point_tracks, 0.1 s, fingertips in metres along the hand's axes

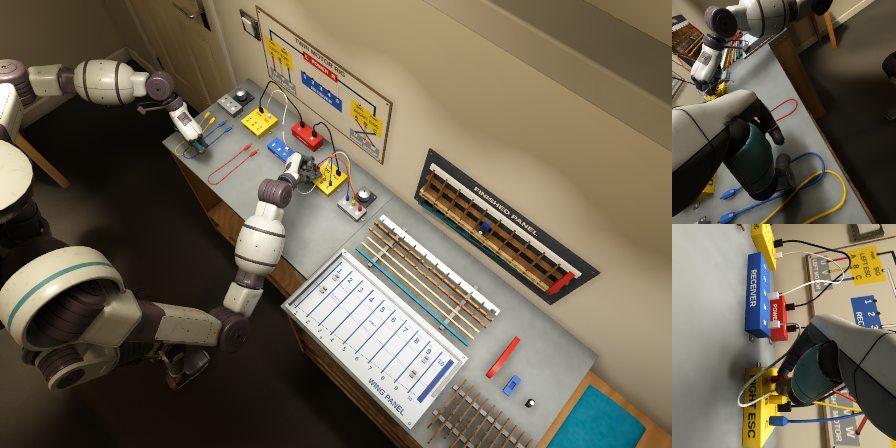R -70 -189 1616, 71 4 70, -19 -95 25, 0, tips 19 45 152, 25 69 156, 9 56 79. L -518 -283 1683, 0 43 90, -73 -61 30, 7, tips 24 -39 133, 26 -78 135, 9 -54 93. Base. Camera 1421, -1 -43 -90
0: (289.1, 165.5, 1.531)
1: (315.9, 172.5, 1.614)
2: (314.9, 167.3, 1.619)
3 thumb: (0.019, 0.045, 0.152)
4 index: (0.025, 0.069, 0.156)
5 middle: (0.009, 0.056, 0.079)
10: (185.5, 126.4, 1.575)
11: (193.0, 144.6, 1.687)
12: (197.6, 148.6, 1.679)
13 thumb: (0.024, -0.039, 0.133)
14 index: (0.026, -0.078, 0.135)
15 middle: (0.009, -0.054, 0.093)
base: (0.000, 0.000, 0.000)

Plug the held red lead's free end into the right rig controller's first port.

0: (290.4, 167.8, 1.540)
1: (316.9, 174.9, 1.622)
2: (315.9, 169.8, 1.627)
3 thumb: (0.026, 0.083, 0.134)
4 index: (0.033, 0.027, 0.133)
10: (185.8, 126.3, 1.575)
11: (193.2, 144.5, 1.687)
12: (197.9, 148.6, 1.679)
13 thumb: (0.024, -0.038, 0.133)
14 index: (0.026, -0.078, 0.136)
